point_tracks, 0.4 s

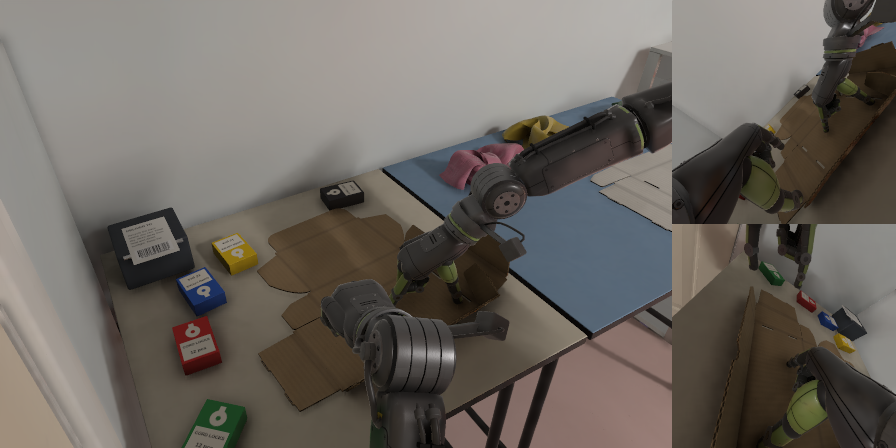R 139 129 843, 2 80 60, -99 12 -13, 74, tips 15 -15 122, 15 105 124, 6 44 74, -10 40 66, -21 39 60. L 33 147 675, -10 60 80, 26 79 -56, 43, tips 15 -9 125, 15 -91 127, 6 -44 73, -10 -40 65, -21 -39 59. Base. Camera 616, -3 -81 -59
0: (426.6, 245.0, 0.772)
1: (447.8, 298.5, 0.849)
2: (392.0, 306.3, 0.837)
3: (0.015, -0.015, 0.122)
4: (0.015, 0.105, 0.124)
5: (0.006, 0.044, 0.074)
6: (-0.010, 0.040, 0.066)
7: (-0.021, 0.039, 0.060)
10: (375.5, 290.6, 0.579)
11: (367.8, 358.7, 0.657)
12: (353.7, 314.6, 0.692)
13: (0.015, -0.009, 0.125)
14: (0.015, -0.091, 0.127)
15: (0.006, -0.044, 0.073)
16: (-0.010, -0.040, 0.065)
17: (-0.021, -0.039, 0.059)
base: (0.000, 0.000, 0.000)

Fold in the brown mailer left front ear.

0: (427.8, 251.5, 0.780)
1: (444.6, 304.5, 0.856)
2: (398.5, 311.3, 0.846)
3: (0.014, -0.008, 0.124)
4: (0.015, 0.106, 0.124)
5: (0.006, 0.044, 0.073)
6: (-0.010, 0.041, 0.065)
10: (379.0, 318.8, 0.583)
11: (370.8, 380.0, 0.664)
12: (350.4, 339.3, 0.693)
13: (0.015, -0.013, 0.125)
14: (0.015, -0.085, 0.127)
